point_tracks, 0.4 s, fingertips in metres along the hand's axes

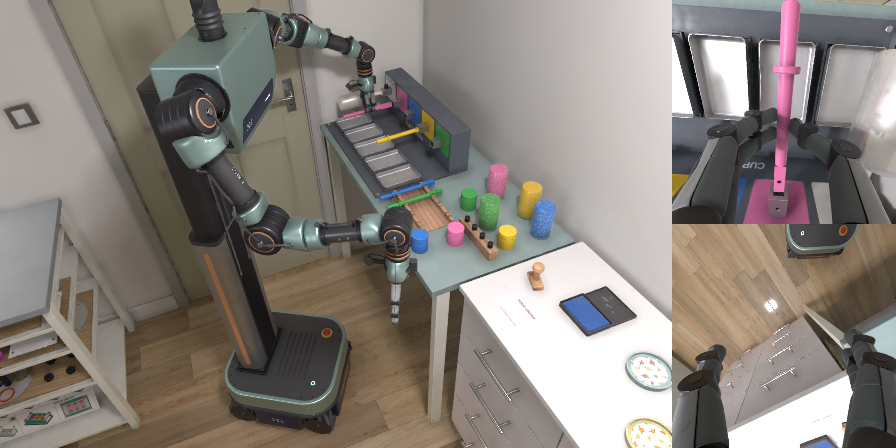R 159 181 1262, 10 74 66, 22 -67 71, 126, tips 0 -75 146, 12 74 147, -12 74 147. L 128 -468 2022, 10 75 65, -34 -59 73, 9, tips 0 12 145, 12 -13 147, -12 -14 146. Base. Camera 1976, -10 -74 -66
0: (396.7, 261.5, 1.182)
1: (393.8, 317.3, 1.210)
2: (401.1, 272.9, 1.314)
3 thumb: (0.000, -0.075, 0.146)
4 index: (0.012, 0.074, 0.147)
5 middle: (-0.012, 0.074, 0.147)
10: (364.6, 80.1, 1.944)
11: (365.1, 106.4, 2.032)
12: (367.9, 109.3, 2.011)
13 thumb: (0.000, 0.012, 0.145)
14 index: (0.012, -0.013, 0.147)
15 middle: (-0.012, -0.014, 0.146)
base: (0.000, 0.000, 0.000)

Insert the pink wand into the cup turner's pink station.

0: (396.6, 261.6, 1.182)
1: (393.7, 317.3, 1.210)
2: (401.0, 272.9, 1.314)
10: (369.2, 78.7, 1.947)
11: (370.0, 105.4, 2.033)
12: (372.0, 107.4, 2.018)
13 thumb: (0.000, -0.008, 0.135)
14 index: (0.012, 0.005, 0.139)
15 middle: (-0.012, 0.002, 0.140)
